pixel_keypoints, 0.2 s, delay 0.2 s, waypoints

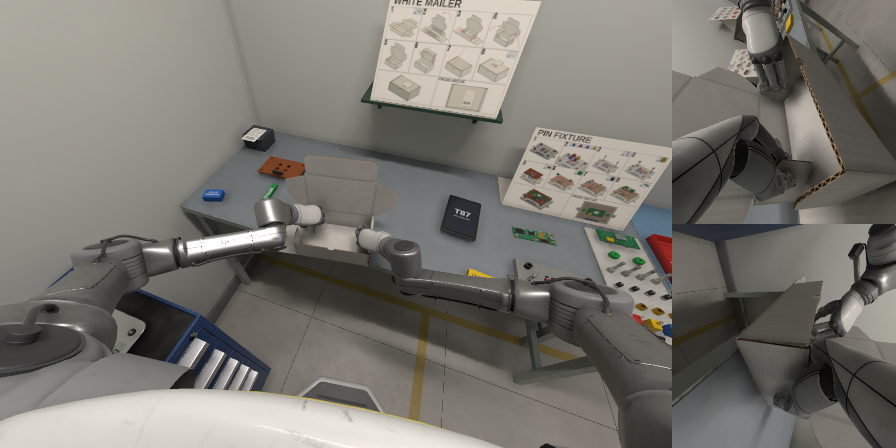R 127 41 829, 27 -19 94, -95 -21 23, 6, tips 18 46 134, 24 68 134, 6 69 135, -11 70 131. L -84 -4 865, -5 13 99, -99 15 -7, 0, tips 17 -40 134, 23 -55 135, 6 -53 133, -11 -51 131. Base. Head 10 50. Camera 1512, 0 -63 -77

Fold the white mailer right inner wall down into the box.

R529536519536522518531521515t501513495i499496499m500497499r500499500 L474490502474498502479496502t495481493i500511495m500501499r500501499 B500500500 E500500
